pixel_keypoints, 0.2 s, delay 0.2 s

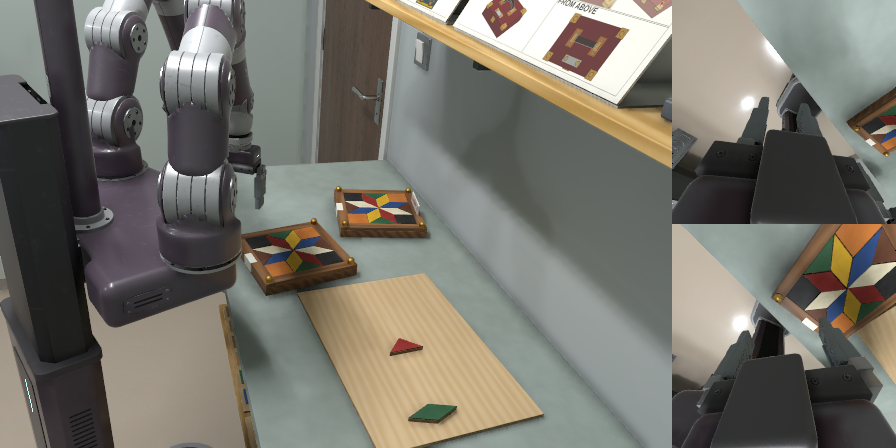R -218 -57 1352, -6 88 48, 97 17 -19, 94. L -355 -193 1551, -5 87 48, 82 31 -48, 42. Base. Camera 756, 6 -88 -48

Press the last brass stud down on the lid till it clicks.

done
